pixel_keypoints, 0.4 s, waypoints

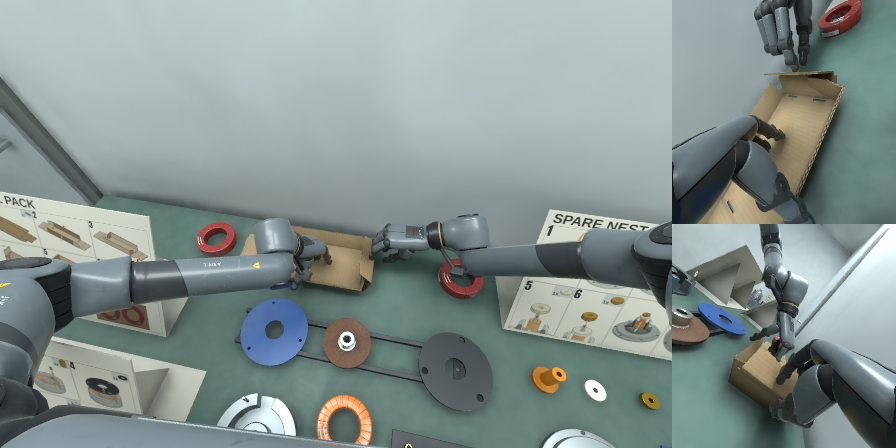R 111 82 762, -45 48 75, -88 -39 -27, 11, tips 17 26 124, 25 65 124, 6 44 74, -13 40 67. L -65 123 786, -11 70 70, -64 48 -59, 73, tips 19 15 121, 29 -106 123, 6 -44 75, -13 -40 67. Base. Head 6 52. Camera 717, 0 -62 -79

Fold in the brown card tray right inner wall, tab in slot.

R568515513543550511531541506t500500499i500503501m500500500r500499500 L477522520459578522484557510t497496501i501493496m500500500r500500500 B500500500 E499499
